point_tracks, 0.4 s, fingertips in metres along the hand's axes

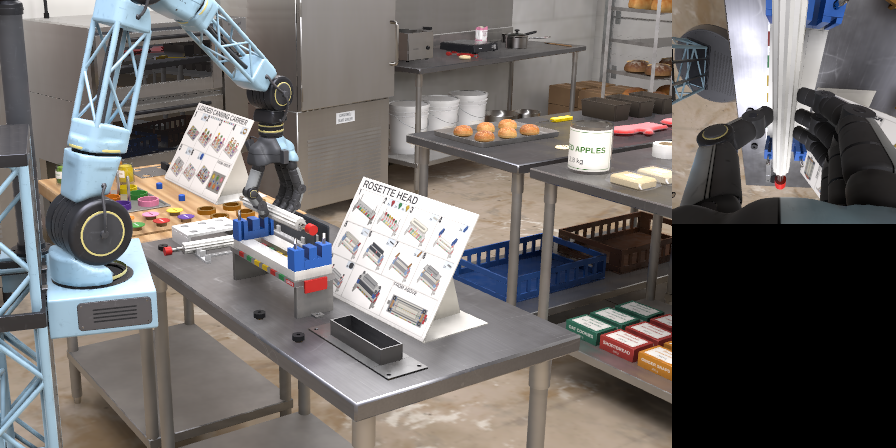R -150 -39 2279, 0 95 30, 82 -18 55, 25, tips 0 -25 175, 30 23 177, 0 24 177, -30 24 177. Base. Camera 841, 0 -96 -29
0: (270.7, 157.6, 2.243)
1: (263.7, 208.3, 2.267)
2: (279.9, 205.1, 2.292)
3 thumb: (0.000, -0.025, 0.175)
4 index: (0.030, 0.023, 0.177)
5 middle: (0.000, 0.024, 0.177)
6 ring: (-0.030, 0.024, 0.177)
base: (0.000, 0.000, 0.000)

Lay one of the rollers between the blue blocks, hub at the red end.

0: (271.6, 166.1, 2.247)
1: (267.0, 216.1, 2.274)
2: (278.3, 214.1, 2.290)
3 thumb: (0.000, -0.002, 0.165)
4 index: (0.030, 0.010, 0.173)
5 middle: (0.000, 0.011, 0.173)
6 ring: (-0.030, 0.011, 0.173)
